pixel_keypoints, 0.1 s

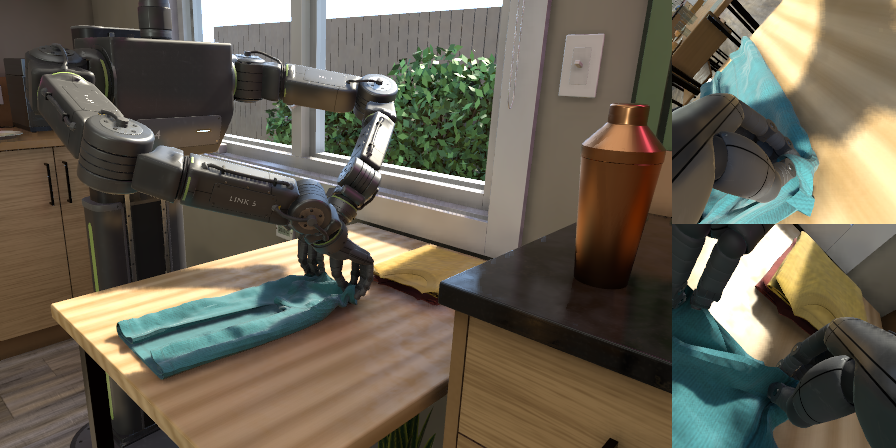R 21 122 963, -1 96 29, 79 -17 60, 0, tips 16 40 101, 18 51 106, 3 47 105, -11 42 102, -23 43 92. L -47 88 1064, -6 96 26, 78 -12 62, 0, tips 15 -41 100, 18 -49 106, 4 -45 105, -10 -42 103, -24 -43 92. Base. Camera 421, 2 -96 -28

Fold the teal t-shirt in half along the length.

R508493489503590490512586490t502524485i498475488m501490495r500499499l500500500 L475467489477553491469556491t503475484i498523489m499508495r500501499l500500500 B500500500
